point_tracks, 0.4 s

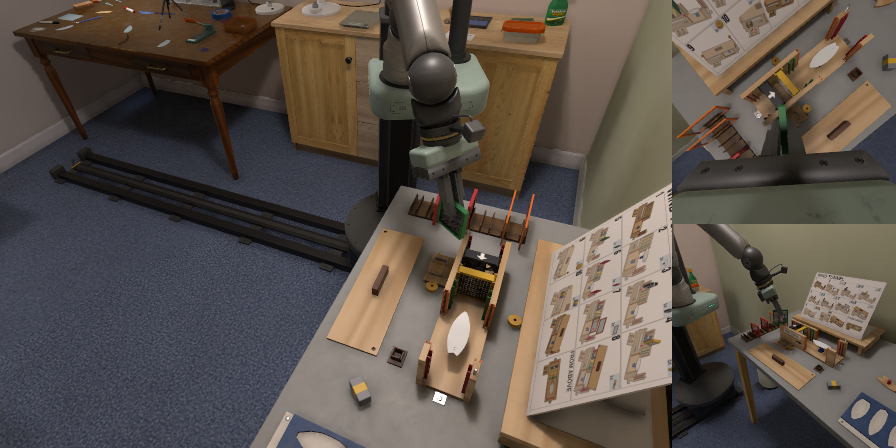R 208 -30 768, 25 90 36, -87 38 -33, 9. Base. Camera 671, -6 -73 -68
0: (441.6, 140.6, 0.725)
1: (459.2, 203.2, 0.773)
2: (446.5, 209.2, 0.763)
base: (0.000, 0.000, 0.000)

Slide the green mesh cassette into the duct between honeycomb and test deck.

0: (447.7, 164.5, 0.677)
1: (469.8, 224.7, 0.733)
2: (460.9, 233.5, 0.719)
